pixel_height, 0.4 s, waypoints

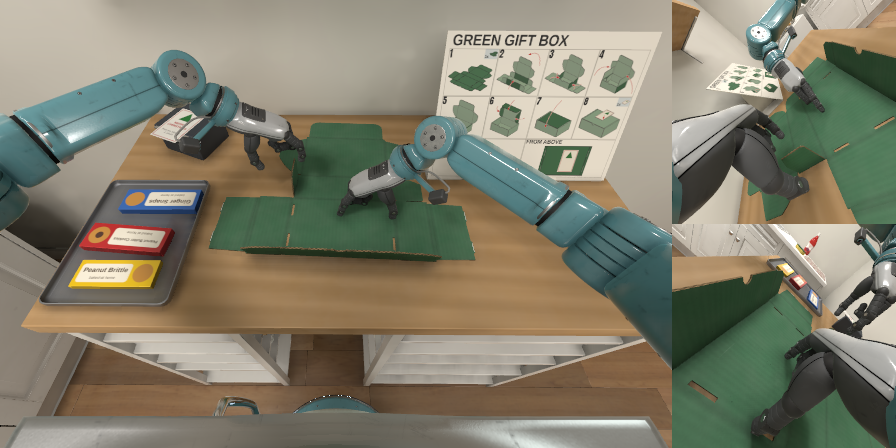R 62 497 385, -2 100 1, -100 -2 8, 69, tips 15 -13 122, 15 99 125, 6 44 74. L -114 411 453, 10 99 13, -98 12 -14, 47, tips 15 -5 124, 15 -89 124, 6 -44 74. Base. Head 0 54. Camera 510, 0 81 58, 100 0 0

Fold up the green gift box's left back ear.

R365216005499501498490t502505501i500490502m500500500 L248193102495500509501t500500500i500500500m500500499 B500500500
